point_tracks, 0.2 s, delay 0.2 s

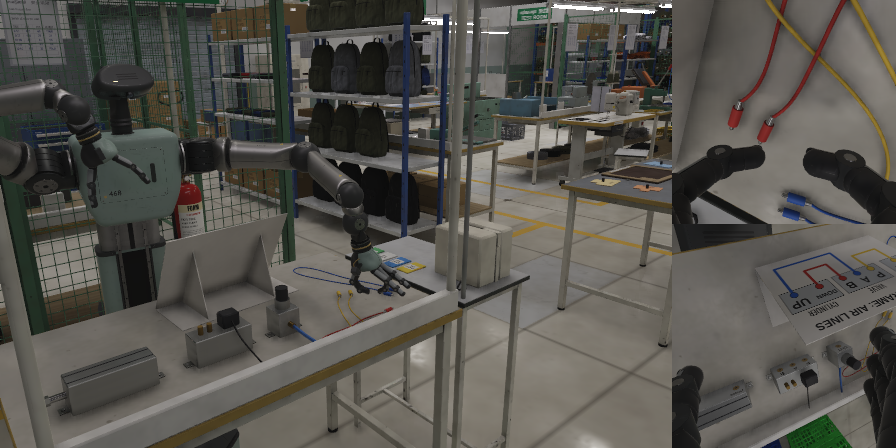R -596 -95 1504, 32 84 44, 81 -48 34, 126, tips 0 -75 145, 23 74 147, 0 74 147, -23 74 147. L 116 209 1652, 26 92 29, -86 8 51, 26, tips 0 23 129, 23 -103 129, 0 -21 131, -23 -103 129. Base. Camera 754, -2 -96 -29
0: (95.9, 149.2, 1.452)
1: (92.8, 201.0, 1.480)
2: (142.9, 176.3, 1.529)
3: (0.000, -0.075, 0.145)
4: (0.023, 0.074, 0.147)
5: (0.000, 0.074, 0.147)
6: (-0.023, 0.074, 0.147)
10: (363.6, 256.5, 1.617)
11: (366.5, 292.5, 1.664)
12: (380.1, 292.3, 1.641)
13: (0.000, 0.023, 0.129)
14: (0.023, -0.103, 0.129)
15: (0.000, -0.021, 0.131)
16: (-0.023, -0.103, 0.129)
base: (0.000, 0.000, 0.000)

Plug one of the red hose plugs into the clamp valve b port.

0: (95.8, 149.2, 1.452)
1: (92.8, 200.9, 1.480)
2: (142.8, 176.3, 1.529)
10: (371.5, 260.3, 1.622)
11: (373.2, 295.5, 1.673)
12: (388.0, 293.4, 1.661)
14: (0.023, -0.102, 0.128)
16: (-0.023, -0.102, 0.128)
